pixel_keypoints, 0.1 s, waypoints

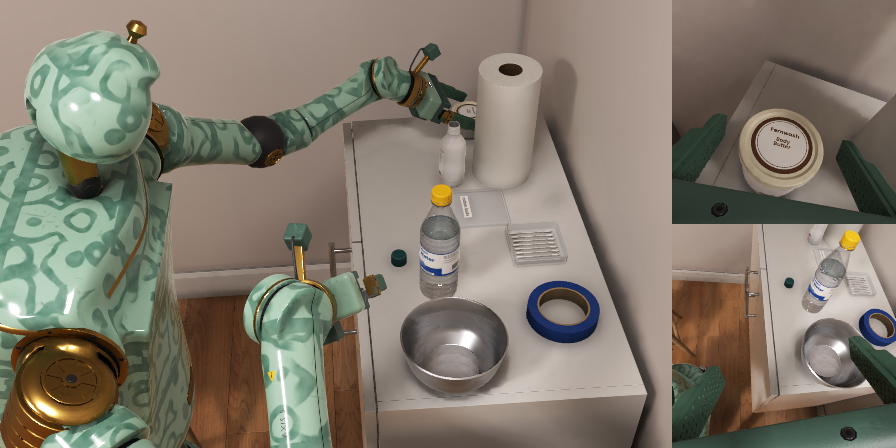R 0 97 1103, 24 0 97, 90 -37 -22, 110. L 265 -229 1745, 87 24 43, 19 65 -74, 98. Camera 1870, -5 -74 -67

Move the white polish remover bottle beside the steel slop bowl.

R474624500 L575290493633342492617295493
